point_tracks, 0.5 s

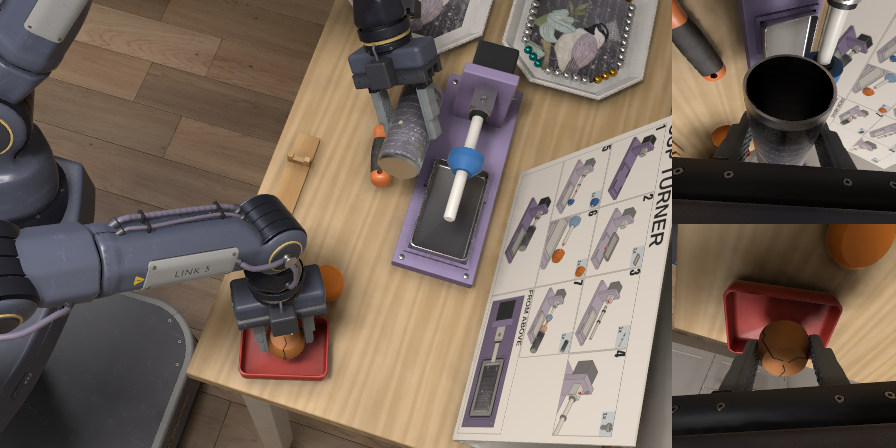R -67 149 1065, 4 62 78, 98 -18 10, 49. L 104 -128 1097, 29 86 41, 79 2 -61, 56. Camera 1948, 2 -40 -92
0: (275.9, 285.0, 0.971)
1: (258.7, 340.8, 1.062)
2: (310.2, 330.5, 1.068)
10: (388.3, 45.1, 1.048)
11: (435.8, 127.7, 1.074)
12: (388.0, 130.4, 1.120)

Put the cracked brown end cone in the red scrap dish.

0: (275.7, 296.4, 1.006)
1: (262.5, 348.5, 1.098)
2: (305.2, 339.9, 1.104)
10: (388.2, 44.9, 1.048)
11: (432.6, 127.7, 1.077)
12: (390.9, 130.1, 1.117)
